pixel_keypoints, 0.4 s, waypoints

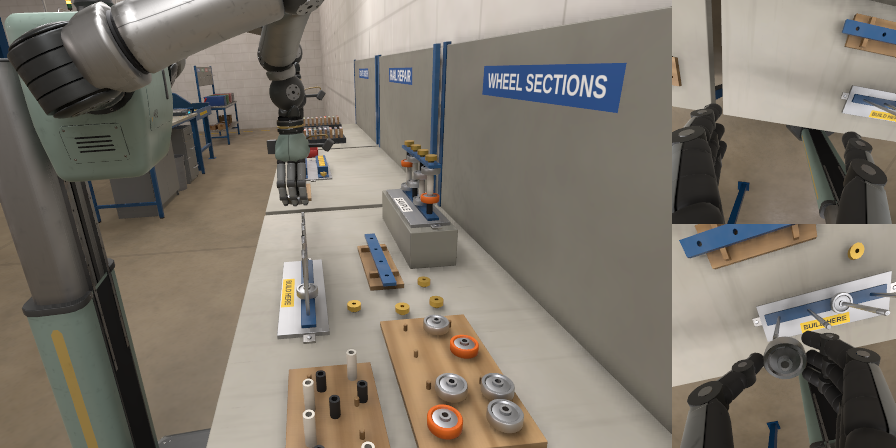R -92 -69 996, 6 94 34, -9 35 -93, 45, tips 0 -31 145, 23 28 147, 0 31 147, -23 28 146. L -118 -252 1233, 5 94 35, 18 34 -93, 126, tips 0 76 145, 23 -74 147, 0 -74 147, -23 -74 147. Base. Camera 488, -5 -94 -35

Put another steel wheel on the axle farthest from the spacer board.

R452378513459449505455456520t500502500i500500500m500496499r500500500 L456307500461376500457365500 B500500500
